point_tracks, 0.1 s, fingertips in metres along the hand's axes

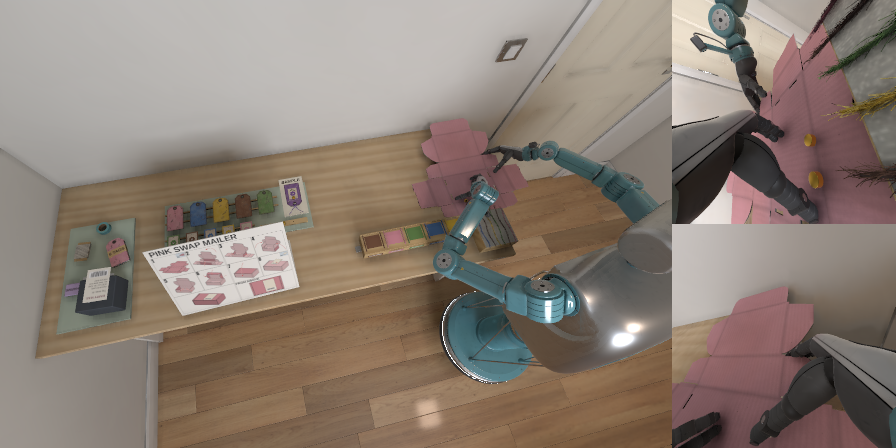R 675 -271 1378, -79 54 29, -22 -69 69, 96, tips 15 -12 123, 19 109 123, 4 106 125. L 556 -149 1329, -31 7 95, -70 66 -28, 96, tips 15 14 122, 20 -103 125, 4 -106 125. Base. Camera 1151, 2 -41 -91
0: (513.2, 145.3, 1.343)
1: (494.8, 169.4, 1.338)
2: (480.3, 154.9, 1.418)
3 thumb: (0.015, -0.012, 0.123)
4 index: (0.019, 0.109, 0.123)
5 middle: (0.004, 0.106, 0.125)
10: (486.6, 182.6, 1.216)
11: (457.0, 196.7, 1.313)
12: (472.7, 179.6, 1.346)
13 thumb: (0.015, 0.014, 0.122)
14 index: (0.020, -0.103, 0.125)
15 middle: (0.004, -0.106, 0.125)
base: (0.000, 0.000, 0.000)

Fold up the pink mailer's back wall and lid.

0: (516.6, 145.3, 1.316)
1: (496.9, 170.1, 1.318)
2: (482.5, 153.3, 1.390)
4 index: (0.021, 0.106, 0.124)
10: (485.1, 184.4, 1.228)
11: (456.4, 198.2, 1.326)
12: (470.8, 182.5, 1.358)
13 thumb: (0.023, -0.001, 0.126)
14 index: (0.025, -0.089, 0.128)
